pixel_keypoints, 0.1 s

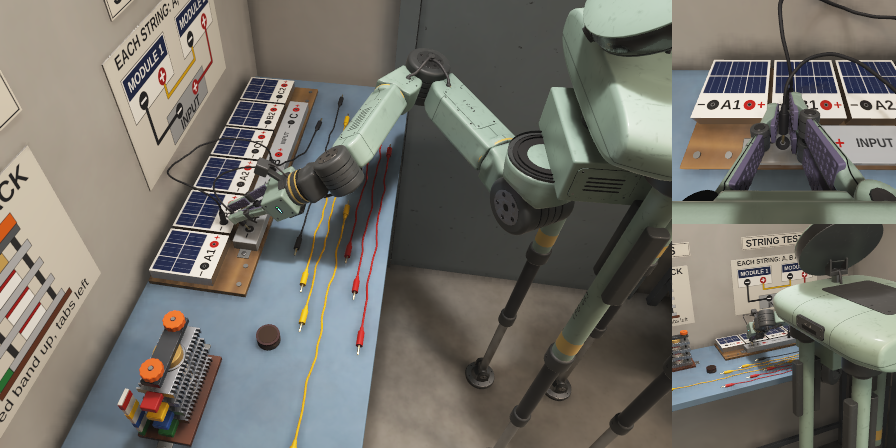R -193 -22 1010, -81 29 52, 17 -72 67, 11. Camera 806, -1 -68 -74

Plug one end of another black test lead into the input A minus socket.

R448452497403490502406477498
